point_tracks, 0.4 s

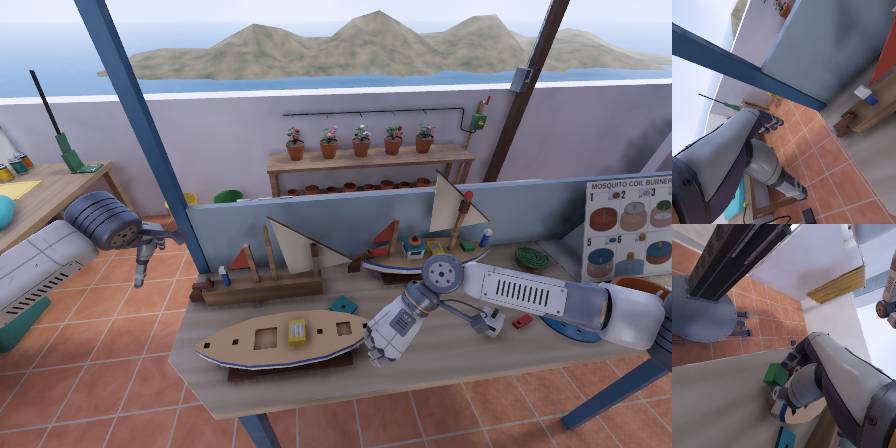R 93 269 569, -25 62 74, -63 48 -62, 16, tips 15 23 124, 15 65 126, 7 44 67, -9 40 59, -20 38 57. L -423 87 613, -32 78 54, 15 60 -79, 96, tips 15 12 123, 21 -106 124, 4 -106 125, -13 -107 122, -28 -104 102. Base. Camera 641, 0 -79 -61
0: (404.2, 332.1, 0.481)
1: (383.3, 344.1, 0.581)
2: (374.3, 357.2, 0.558)
3: (0.015, 0.023, 0.124)
4: (0.015, 0.065, 0.126)
5: (0.007, 0.044, 0.067)
6: (-0.009, 0.040, 0.059)
7: (-0.020, 0.038, 0.057)
10: (145.5, 219.8, 0.548)
11: (137.9, 281.1, 0.567)
12: (158.1, 244.5, 0.658)
13: (0.015, 0.012, 0.123)
14: (0.021, -0.106, 0.124)
15: (0.004, -0.106, 0.125)
16: (-0.013, -0.107, 0.122)
17: (-0.028, -0.104, 0.102)
base: (0.000, 0.000, 0.000)

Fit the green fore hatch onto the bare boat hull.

0: (393.9, 313.5, 0.453)
1: (378.3, 331.2, 0.551)
2: (369.9, 336.5, 0.542)
3: (0.016, 0.038, 0.122)
4: (0.017, 0.050, 0.121)
6: (-0.010, 0.040, 0.058)
7: (-0.019, 0.038, 0.057)
10: (145.5, 219.8, 0.548)
11: (137.9, 281.1, 0.567)
12: (158.1, 244.6, 0.658)
